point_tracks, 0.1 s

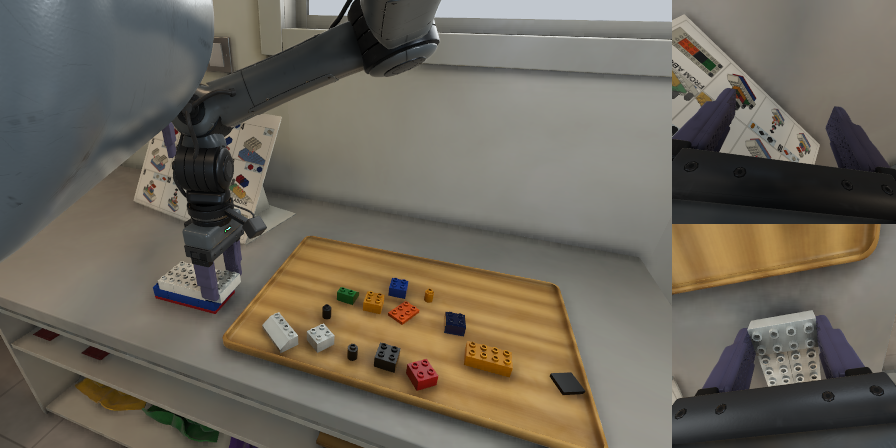R -200 99 649, -2 88 48, -31 45 -84, 62. L -398 -152 773, -2 88 48, -99 3 -10, 94. Base. Camera 451, 2 -88 -47
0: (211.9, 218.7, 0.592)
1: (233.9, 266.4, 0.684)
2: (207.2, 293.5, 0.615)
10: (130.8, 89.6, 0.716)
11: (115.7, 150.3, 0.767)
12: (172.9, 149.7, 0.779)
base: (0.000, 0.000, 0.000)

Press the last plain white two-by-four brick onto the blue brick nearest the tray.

0: (212.2, 221.4, 0.594)
1: (232.2, 270.5, 0.680)
2: (209.8, 293.4, 0.622)
10: (130.7, 89.7, 0.716)
11: (115.7, 150.3, 0.767)
12: (172.9, 149.8, 0.779)
